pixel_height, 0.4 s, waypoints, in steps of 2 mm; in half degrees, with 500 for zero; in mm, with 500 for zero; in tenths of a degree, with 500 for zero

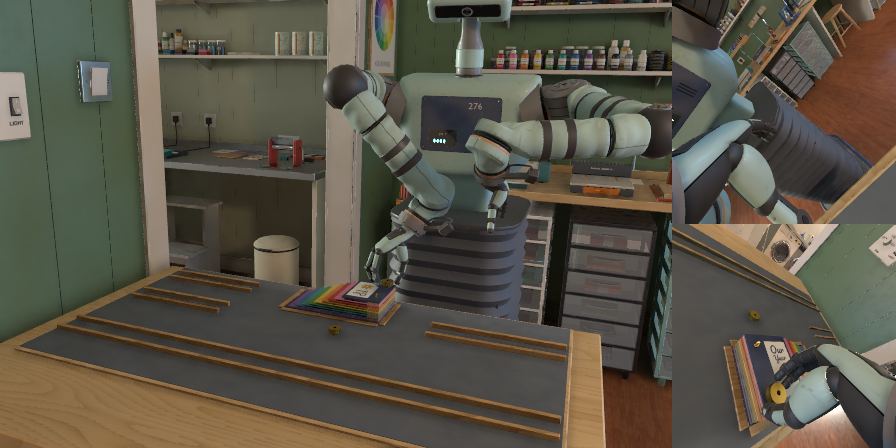R 115 417 1181, 0 100 -1, -98 0 -21, 28, tips 12 19 104, 20 60 105, 5 60 105. L 322 287 1153, -3 100 4, -38 2 -92, 81, tips 13 25 94, 18 -104 95, 3 -104 96. Base. Camera 1267, 0 24 97, 100 -2 0

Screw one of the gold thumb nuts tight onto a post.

R387279425500471500499t500499500i500500500m500499500 L494224490500500500500t500500500i500500500m500500500 B500500500
